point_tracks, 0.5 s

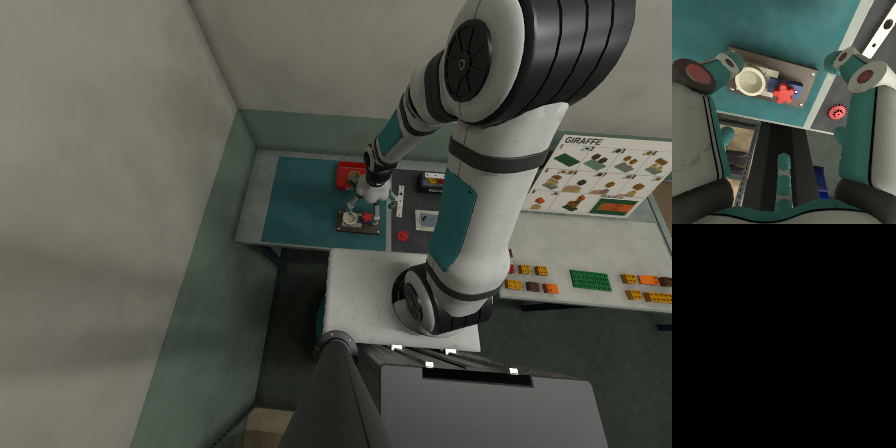R 114 -72 844, 0 38 93, 71 65 -27, 129, tips 0 -73 147, 69 -23 147, 43 59 147, -43 59 147, -69 -23 147. Base. Camera 1689, 0 -37 -93
0: (373.3, 183.4, 0.733)
1: (352.3, 188.5, 0.864)
2: (385.1, 216.0, 0.824)
3: (0.000, -0.073, 0.147)
4: (0.069, -0.023, 0.147)
5: (0.043, 0.059, 0.147)
6: (-0.043, 0.059, 0.147)
7: (-0.069, -0.023, 0.147)
base: (0.000, 0.000, 0.000)

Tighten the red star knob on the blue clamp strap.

done
